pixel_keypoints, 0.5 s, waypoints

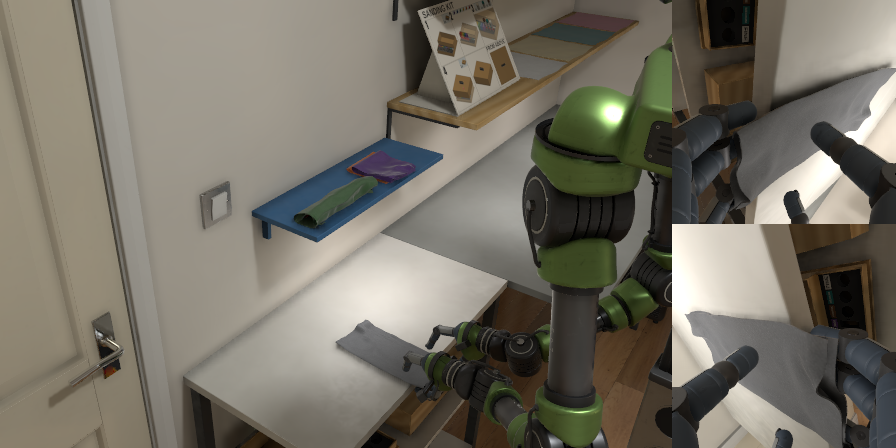R 243 317 1605, -59 43 68, 44 88 -17, 37, tips 0 -27 145, 12 27 146, -12 27 146. L 183 354 1539, -38 31 87, -63 -77 0, 38, tips 0 28 145, 12 -27 147, -12 -27 147. Camera 1093, 1 -87 -50

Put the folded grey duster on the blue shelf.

R637674499596686498604709500t500508500i500491500m500492500 L607721499575720500585740500t500493500i500508500m500508500
